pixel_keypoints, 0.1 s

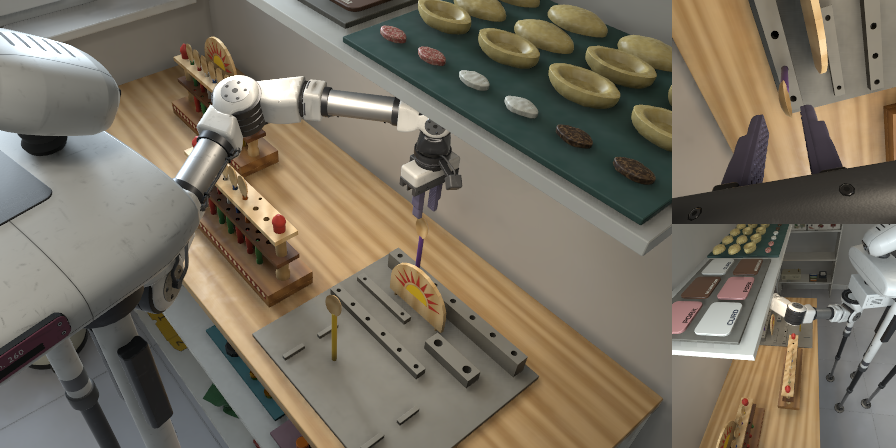R 181 -33 1285, 0 72 69, -82 39 -41, 29. Base. Camera 1101, 0 -72 -69

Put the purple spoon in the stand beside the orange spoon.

R593420514596481513578495512 B500500500
